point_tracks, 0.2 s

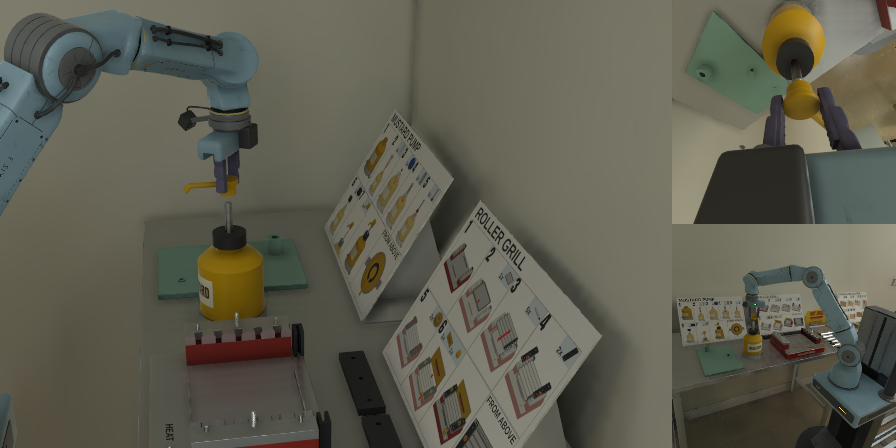R -173 -77 1501, 0 92 39, -34 36 -87, 33. Base. Camera 784, 1 -92 -39
0: (228.2, 106.9, 1.454)
1: (238.2, 171.7, 1.524)
2: (224.0, 182.0, 1.478)
base: (0.000, 0.000, 0.000)

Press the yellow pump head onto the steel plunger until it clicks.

0: (227.6, 106.7, 1.455)
1: (236.6, 172.4, 1.521)
2: (224.8, 180.9, 1.483)
